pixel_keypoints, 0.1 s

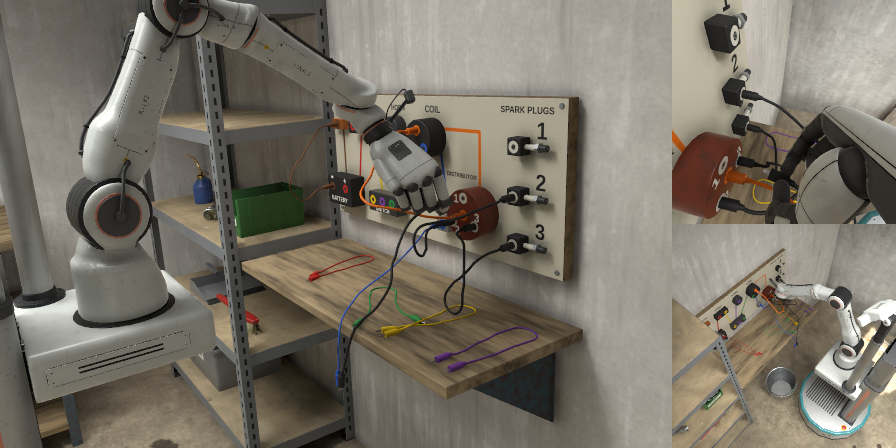R 210 -28 1299, 37 76 54, 43 37 -82, 1, tips 26 50 154, 26 81 157, 9 65 89, -14 61 80, -31 59 72. Base. Camera 1315, -7 -96 -26

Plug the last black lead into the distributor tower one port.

R580412500595478498598481502t500510496i502491495m500500500r500501499l501500500
